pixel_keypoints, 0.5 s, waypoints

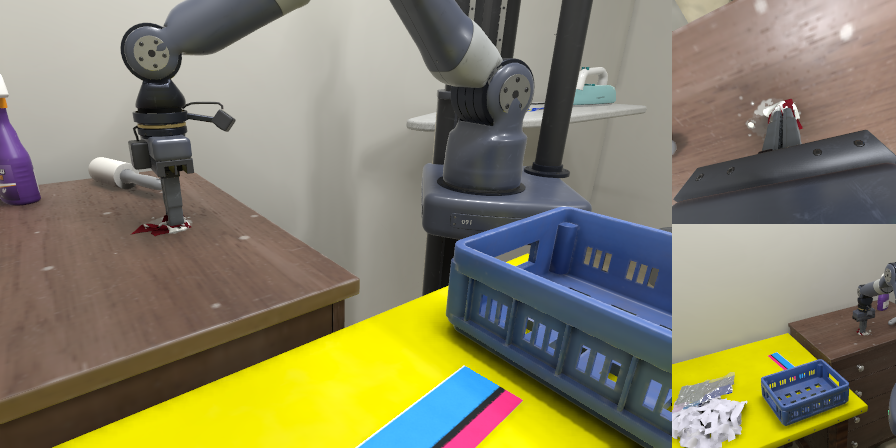R -241 -13 621, 0 94 35, 53 30 -80, 2. Camera 1027, 0 -94 -35

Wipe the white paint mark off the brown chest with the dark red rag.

R328359497337479494340483500
